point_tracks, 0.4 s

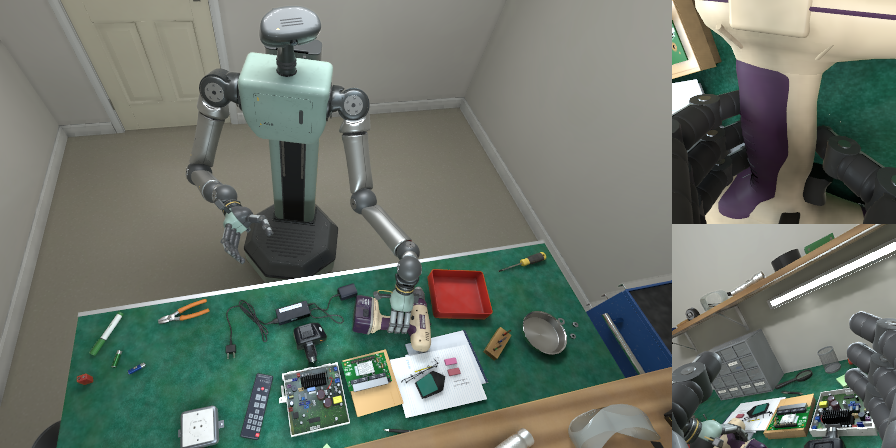R -234 54 1040, 51 61 -61, -79 61 -6, 91, tips 0 -55 145, 23 53 147, 0 53 147, -23 53 147. L 206 339 1283, -10 86 51, 6 -51 86, 41, tips 0 28 144, 23 -33 147, 0 -31 147, -23 -27 147. Camera 2083, 9 -56 -83
0: (236.3, 216.8, 1.113)
1: (267.3, 230.3, 1.044)
2: (235.3, 254.5, 1.037)
3: (0.000, -0.055, 0.145)
4: (0.023, 0.053, 0.147)
5: (0.000, 0.053, 0.147)
6: (-0.023, 0.053, 0.147)
10: (401.5, 295.0, 1.222)
11: (394.2, 315.1, 1.309)
12: (395.6, 327.9, 1.256)
13: (0.000, 0.028, 0.144)
14: (0.023, -0.033, 0.147)
15: (0.000, -0.031, 0.147)
16: (-0.023, -0.027, 0.147)

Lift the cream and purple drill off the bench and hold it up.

0: (236.2, 216.1, 1.114)
1: (267.3, 229.4, 1.044)
2: (235.1, 253.9, 1.037)
3: (0.000, -0.056, 0.145)
4: (0.023, 0.054, 0.147)
5: (0.000, 0.054, 0.147)
6: (-0.023, 0.054, 0.147)
10: (396.7, 277.2, 1.236)
11: (394.5, 307.4, 1.286)
12: (395.3, 313.6, 1.242)
13: (0.000, -0.019, 0.116)
14: (0.023, -0.003, 0.138)
15: (0.000, 0.001, 0.136)
16: (-0.023, 0.002, 0.135)
